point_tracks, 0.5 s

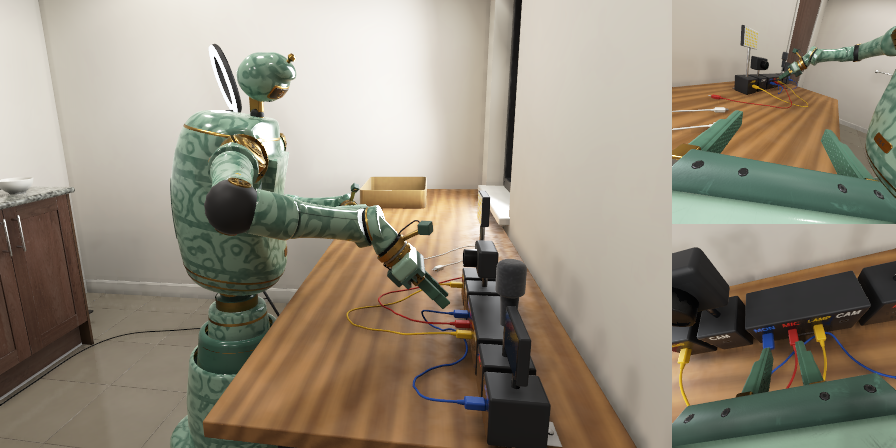R 216 150 944, 72 69 6, -15 24 -96, 33. L 77 -8 1497, 21 30 -93, -98 8 -20, 110. Base. Camera 468, -3 -97 -24
0: (399.0, 255.8, 0.937)
1: (439.9, 291.5, 0.970)
2: (441.7, 301.5, 0.919)
10: (349.7, 210.6, 1.608)
11: (339.1, 222.2, 1.484)
12: (378.0, 219.1, 1.510)
base: (0.000, 0.000, 0.000)

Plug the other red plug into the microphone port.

0: (382.3, 243.6, 1.035)
1: (417.4, 272.5, 1.094)
2: (422.4, 286.3, 1.009)
10: (349.8, 210.6, 1.608)
11: (339.2, 222.3, 1.484)
12: (378.0, 219.2, 1.510)
